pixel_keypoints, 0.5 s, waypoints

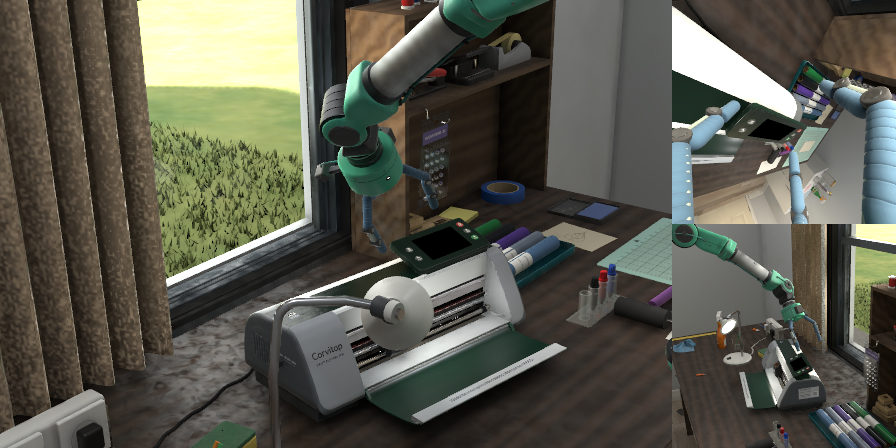R 112 -12 1828, 32 55 78, -57 -54 62, 128. Camera 911, -3 -93 -37

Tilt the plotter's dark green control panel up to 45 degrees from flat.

R548447515591535515542470514
